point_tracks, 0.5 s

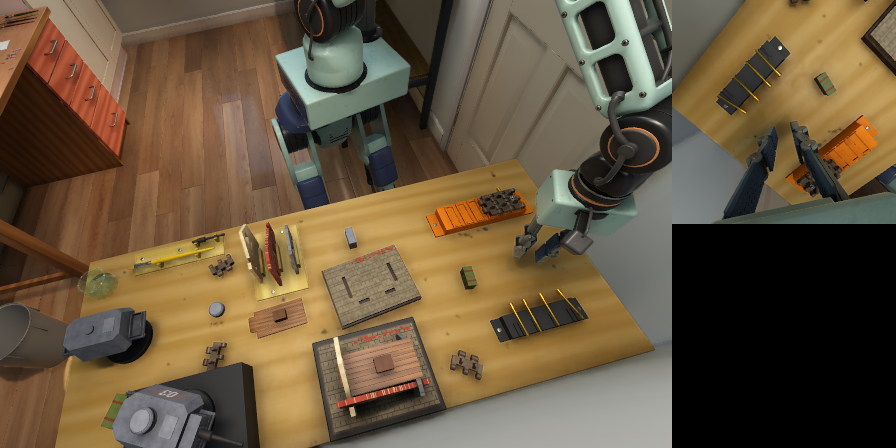R 357 48 574, 8 51 86, -96 -19 20, 26. Base. Camera 619, -8 -51 -86
0: (567.9, 214.0, 0.472)
1: (545.2, 252.1, 0.570)
2: (518.0, 246.9, 0.579)
base: (0.000, 0.000, 0.000)

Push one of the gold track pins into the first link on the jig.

0: (587.9, 254.6, 0.456)
1: (558.4, 280.4, 0.560)
2: (534.3, 286.6, 0.557)
